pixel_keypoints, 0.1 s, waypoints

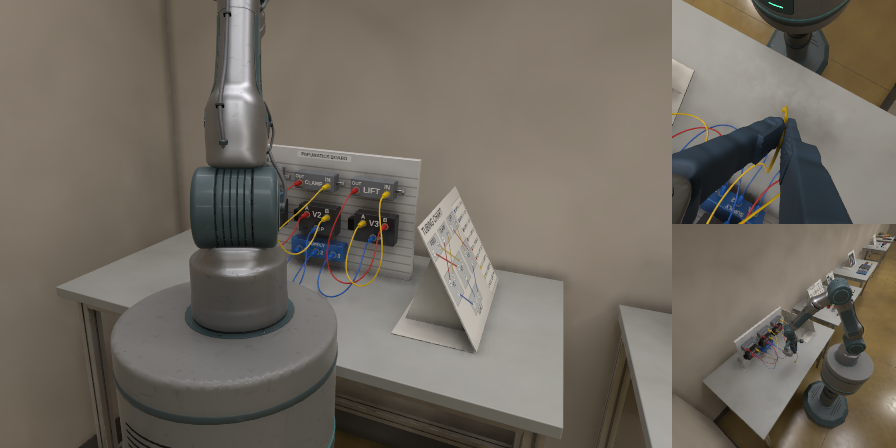R -175 17 1175, 8 99 13, -97 5 22, 2. Base. Camera 593, 3 -95 -31

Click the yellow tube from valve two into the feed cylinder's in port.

R422439509429514509423515508 B500500500
